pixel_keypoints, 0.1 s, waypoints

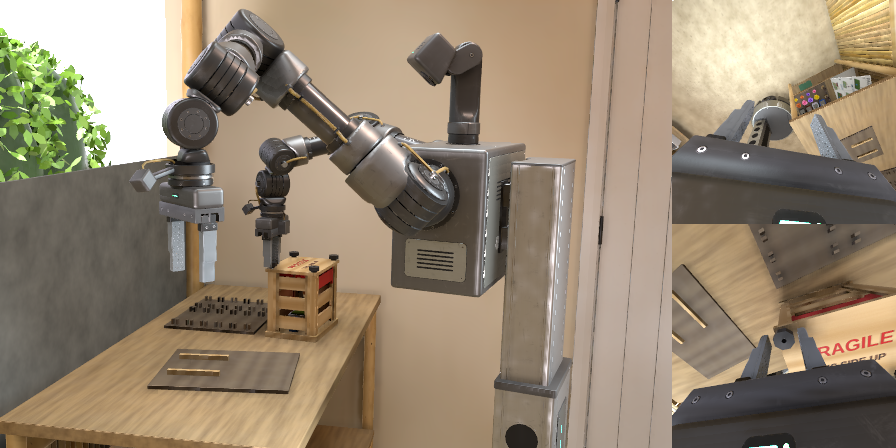R -171 99 2058, -3 99 15, 36 -13 92, 38. L -209 64 1120, -1 99 15, -62 -12 77, 80. Base. Camera 618, 2 -99 -15

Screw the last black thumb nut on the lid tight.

R436488500436557499435551501 L355441500340555500373573500 B500500500
